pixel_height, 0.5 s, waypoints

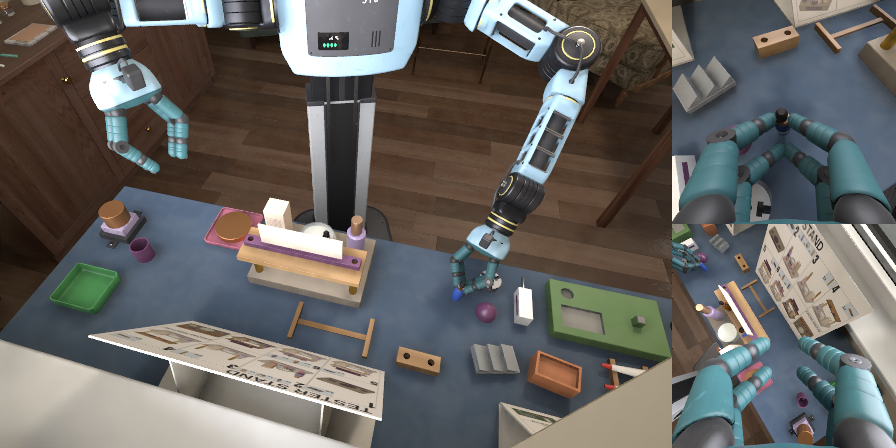R -261 389 450, 29 90 -33, -72 -2 -69, 28, tips 19 -22 131, 19 22 131, -19 22 131, -19 -22 131. L 274 740 439, -44 75 -50, -76 0 65, 8, tips 18 10 130, 19 -14 131, -19 -5 130, -19 5 130. Base. Camera 792, 0 77 63, 100 0 0

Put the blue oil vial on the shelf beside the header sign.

R161155403500500500501t500500500i500500500m500500500r500500500 L411214198499475499492t500481490i500531482m500526482r500473482 B500500500
